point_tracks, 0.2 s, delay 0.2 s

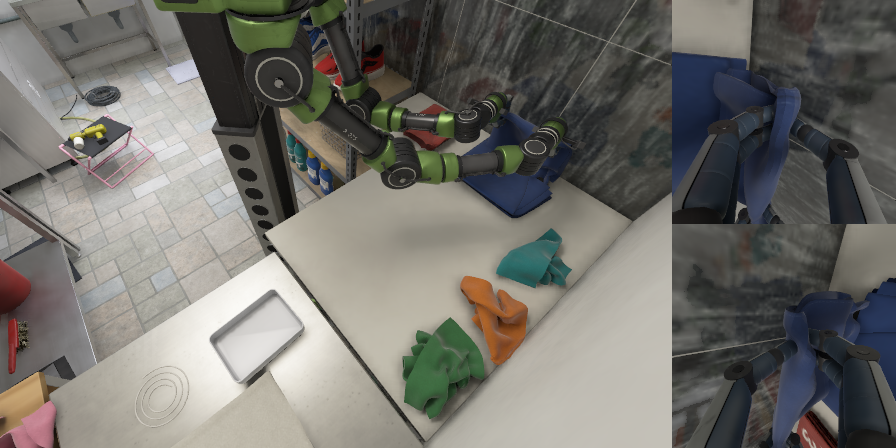R 674 -262 952, 68 -12 72, -27 88 39, 3, tips 0 6 141, 12 26 146, -12 26 146. L 560 -368 1041, 69 -12 72, 34 -82 -46, 4, tips 0 9 144, 12 -12 147, -12 -12 146. Base. Camera 1710, -2 -57 -82
0: (550.1, 132.9, 0.865)
1: (559.6, 132.8, 0.947)
2: (555.5, 140.3, 0.956)
3: (0.000, 0.006, 0.141)
4: (0.012, 0.026, 0.146)
5: (-0.012, 0.026, 0.146)
10: (492.0, 106.4, 0.955)
11: (505.9, 108.4, 1.036)
12: (501.7, 115.3, 1.047)
13: (0.000, 0.009, 0.144)
14: (0.012, -0.012, 0.147)
15: (-0.012, -0.012, 0.146)
base: (0.000, 0.000, 0.000)

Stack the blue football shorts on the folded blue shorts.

0: (537.3, 147.2, 0.877)
1: (546.4, 147.6, 0.963)
2: (542.8, 153.9, 0.970)
3: (0.000, 0.022, 0.131)
4: (0.012, 0.009, 0.141)
5: (-0.012, 0.009, 0.141)
10: (480.9, 119.8, 0.967)
11: (494.4, 122.3, 1.051)
12: (490.9, 128.0, 1.060)
13: (0.000, -0.015, 0.131)
14: (0.012, 0.009, 0.138)
15: (-0.012, 0.006, 0.138)
